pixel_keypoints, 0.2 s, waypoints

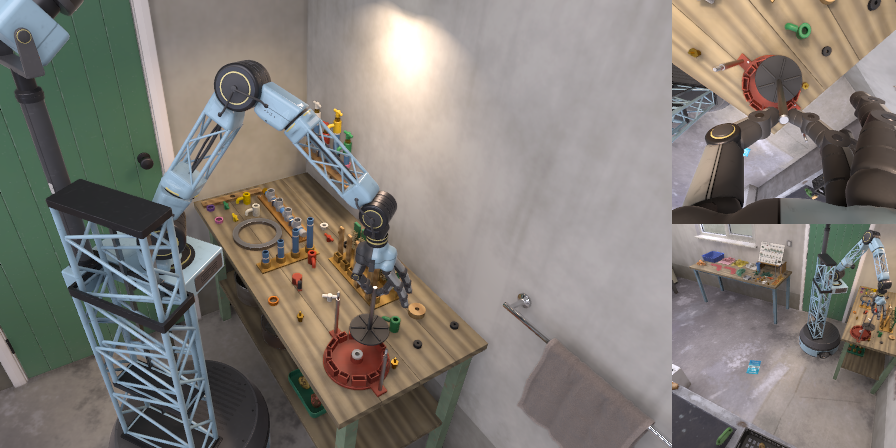R 114 190 1432, 2 81 59, 96 15 -24, 6, tips 0 -17 175, 30 94 176, 0 13 178, -30 94 176. Base. Camera 1291, 5 -80 -59

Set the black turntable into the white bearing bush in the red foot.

R529561488525608488531609490t500527486i500500500m500459474r500500500 B500500500
